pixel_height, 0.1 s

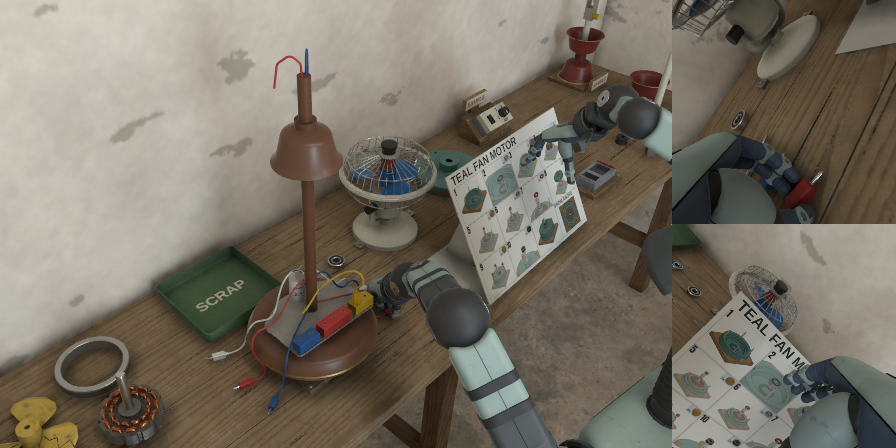R 417 747 1135, 0 100 0, -60 0 80, 81, tips 13 -10 103, 18 89 104, 3 90 105, -11 90 102. L 108 1049 1048, 4 100 2, 43 0 -90, 20, tips 13 -24 104, 20 -57 105, 5 -56 104, -9 -34 55. Camera 1060, 0 61 79, 100 0 0

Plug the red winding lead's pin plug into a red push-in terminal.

R549167313500500500500 L388310010500500500504t500502501i501499500m500500501r500500501
